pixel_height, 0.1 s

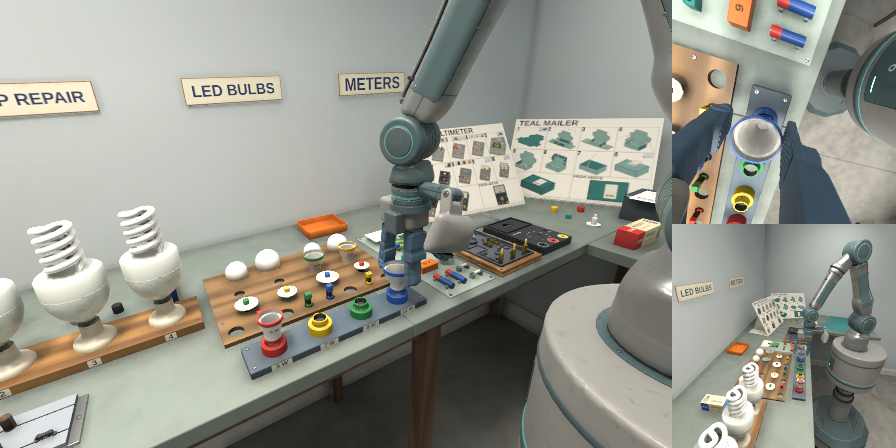R 120 321 522, 2 100 -4, 49 -5 -87, 61. Base. Camera 385, -2 37 93, 100 6 0

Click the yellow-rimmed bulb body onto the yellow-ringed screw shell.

R410276067500500500500 B500500500
